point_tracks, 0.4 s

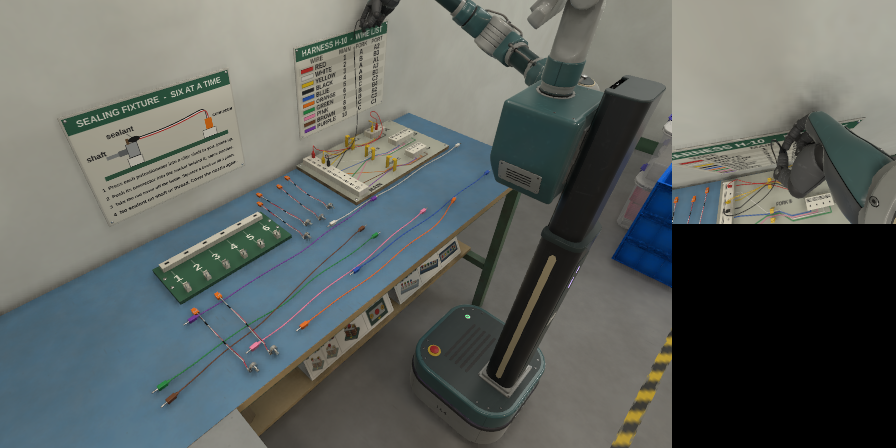R 87 -626 1343, -47 83 28, -28 -45 85, 0, tips 18 36 106, 19 57 108, 7 45 62, -10 43 55, -23 42 51. Base. Camera 1608, -1 -76 -65
0: (380.6, -7.5, 1.309)
1: (362.8, 29.4, 1.334)
2: (360.8, 29.1, 1.351)
3: (0.018, 0.036, 0.106)
4: (0.019, 0.057, 0.108)
5: (0.007, 0.045, 0.062)
6: (-0.010, 0.043, 0.055)
7: (-0.023, 0.042, 0.051)
base: (0.000, 0.000, 0.000)

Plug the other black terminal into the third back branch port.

0: (379.1, -7.6, 1.303)
1: (361.3, 29.4, 1.329)
2: (359.3, 29.1, 1.346)
3: (0.019, 0.045, 0.100)
4: (0.021, 0.047, 0.102)
5: (0.007, 0.046, 0.061)
7: (-0.022, 0.042, 0.051)
